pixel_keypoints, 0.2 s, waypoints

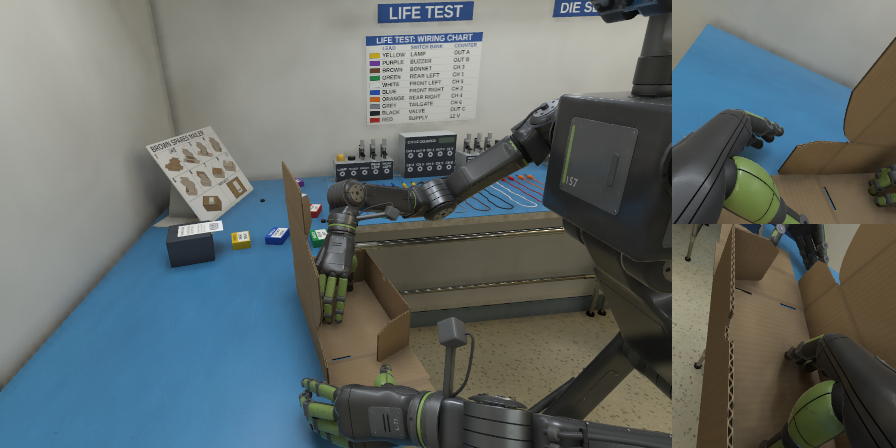R 15 160 804, 3 93 36, -26 35 -90, 96, tips 16 -13 123, 21 106 124, 3 110 125, -13 107 122, -27 102 103. L 17 224 559, -22 7 97, 97 -12 23, 96, tips 15 12 123, 21 -106 124, 5 -107 125, -13 -106 122, -28 -104 102. Base. Camera 1365, -4 -93 -38

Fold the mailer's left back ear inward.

R504544503513597507500645510t500501500i500501500m499498502r500500500l499502499 L538744574547694557478716561t500499500i500500499m500500501r500500500 B500500500
